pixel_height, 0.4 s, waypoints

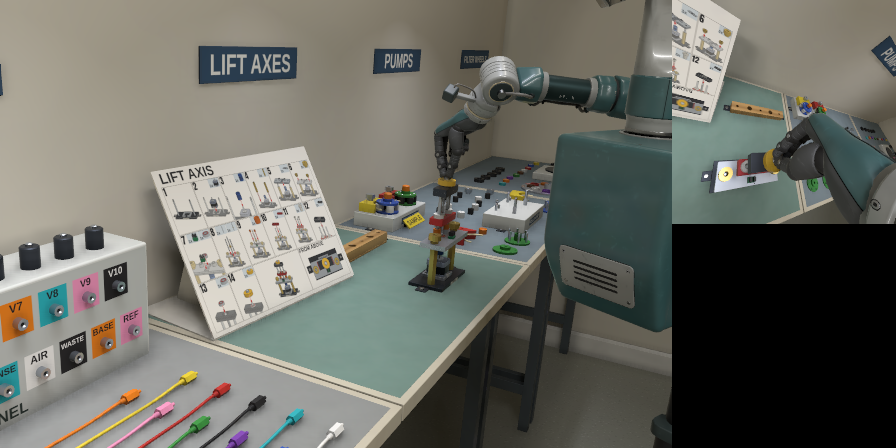R 246 264 1382, -1 100 0, -51 0 86, 0, tips 15 40 124, 24 48 125, 6 48 124, -10 40 61, -21 39 55. Base. Camera 504, 1 27 96, 100 -5 0

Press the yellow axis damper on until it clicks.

R446175229499500499500t501511496i498495498m500497499r500502496l501502497 B500500500
